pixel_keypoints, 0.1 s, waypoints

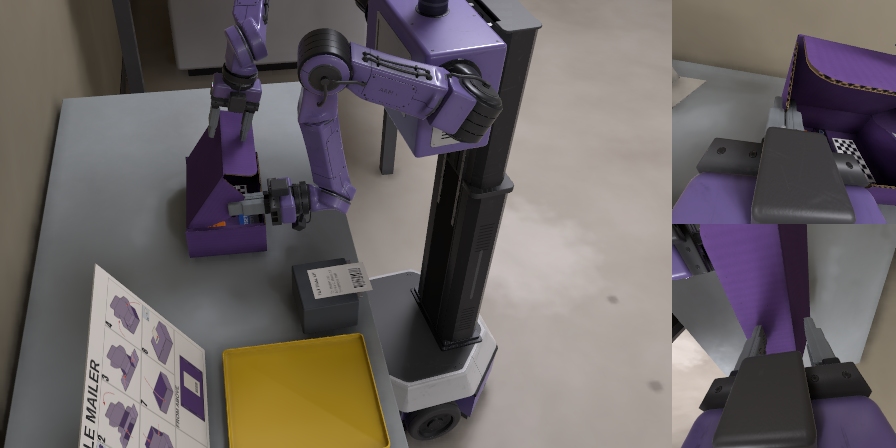R -226 -194 1551, -26 73 63, -95 -8 -29, 56. L -209 -37 1522, -99 12 -9, -15 -67 72, 6. Base. Camera 1147, 2 -73 -68

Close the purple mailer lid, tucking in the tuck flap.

R397306512407380512369374512 L455461500397467498398476501 B500500500
